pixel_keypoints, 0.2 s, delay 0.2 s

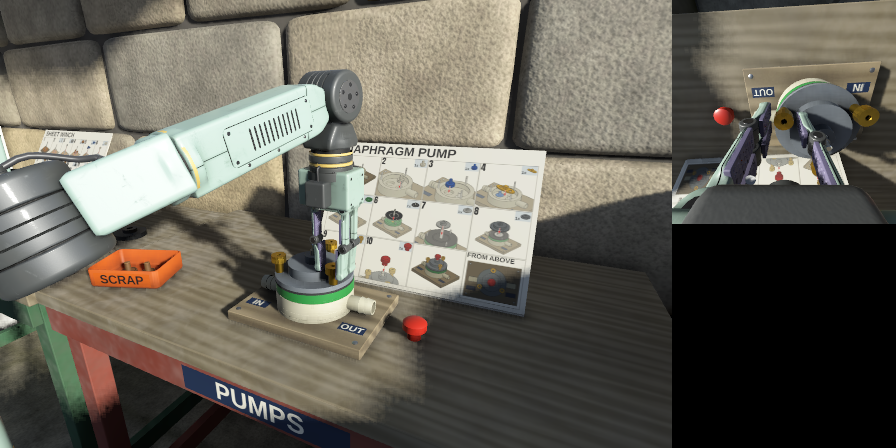R -5 59 601, 1 95 33, -87 -15 48, 33. Base. Camera 372, -1 -95 -33

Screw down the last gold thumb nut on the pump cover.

R494443500503557509488551492 B500500500
